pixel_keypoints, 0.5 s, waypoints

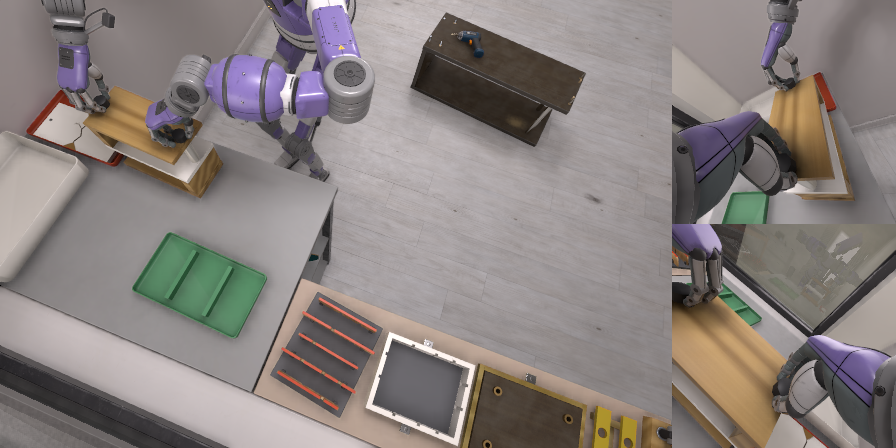R -578 -303 879, -3 35 94, -22 91 -35, 22, tips 15 29 124, 22 64 126, 4 67 125, -12 59 122. L -375 -215 853, -2 35 94, 100 1 2, 23, tips 16 -28 124, 22 -65 125, 4 -66 125, -13 -60 122. Base. Camera 1721, 3 -35 -94

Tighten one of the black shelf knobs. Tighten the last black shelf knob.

R232262498271315492260319504t503518495i499486496m501494498r500501500 L323316499347372494342360504t501483495i499513496m500505498r500500500 B500500500
